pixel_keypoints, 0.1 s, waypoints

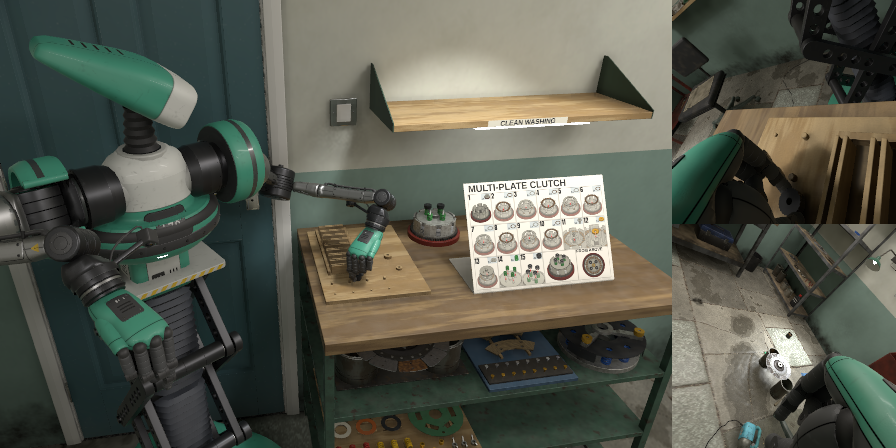R -251 218 740, 10 93 36, 80 14 -58, 5, tips 15 32 125, 16 61 126, 7 43 74, -10 40 66, -21 39 59. L 61 142 1455, 0 89 45, 59 -36 72, 8, tips 15 -30 124, 15 -64 125, 7 -44 66, -9 -40 58, -21 -40 53. Base. Camera 801, 0 -90 -44

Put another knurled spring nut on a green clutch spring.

R303617499318723501330732498t500500500i501500500m500500500r500500500l500500500 L522508493523562492519566496t501486496i502513496m500500498r500500499l500499498
